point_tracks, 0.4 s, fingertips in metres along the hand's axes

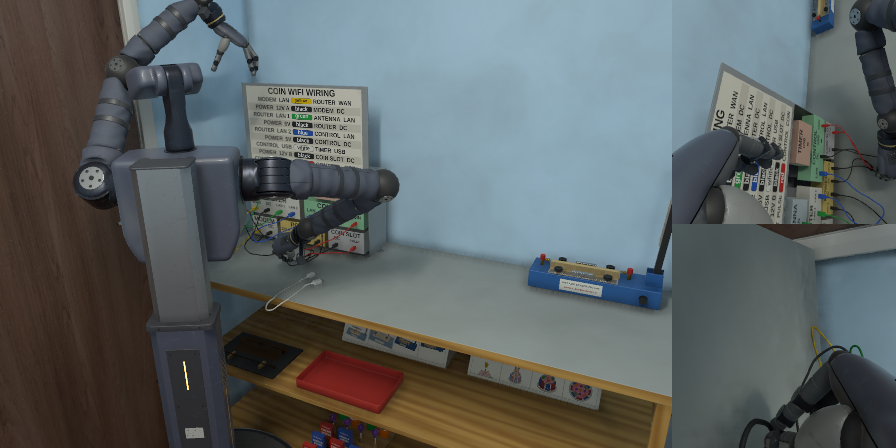R -168 122 1973, 11 49 86, -99 -1 14, 0, tips 16 40 126, 17 54 126, 7 44 66, -10 42 59, -21 40 53. L -309 -467 1714, -13 87 48, -98 -5 -18, 96, tips 15 12 123, 21 -106 124, 4 -106 125, -13 -107 122, -28 -104 102. Base. Camera 1599, -3 -94 -35
0: (279.8, 242.2, 1.870)
1: (289.4, 258.2, 1.972)
2: (283.8, 258.1, 1.974)
3 thumb: (0.016, 0.040, 0.126)
4 index: (0.017, 0.054, 0.126)
5 middle: (0.007, 0.044, 0.066)
6 ring: (-0.010, 0.042, 0.059)
7 little: (-0.021, 0.040, 0.053)
10: (234.9, 27.7, 1.656)
11: (213.4, 66.7, 1.703)
12: (252.3, 70.6, 1.724)
13 thumb: (0.015, 0.012, 0.123)
14 index: (0.021, -0.106, 0.124)
15 middle: (0.004, -0.106, 0.125)
16 ring: (-0.013, -0.107, 0.122)
17 little: (-0.028, -0.104, 0.102)
base: (0.000, 0.000, 0.000)

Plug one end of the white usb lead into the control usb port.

0: (279.5, 249.5, 1.880)
1: (289.1, 264.9, 1.982)
2: (283.5, 264.8, 1.985)
3 thumb: (0.015, 0.050, 0.122)
4 index: (0.017, 0.044, 0.123)
5 middle: (0.007, 0.045, 0.066)
6 ring: (-0.011, 0.042, 0.058)
10: (235.2, 27.6, 1.655)
11: (213.6, 66.6, 1.702)
12: (252.6, 70.5, 1.723)
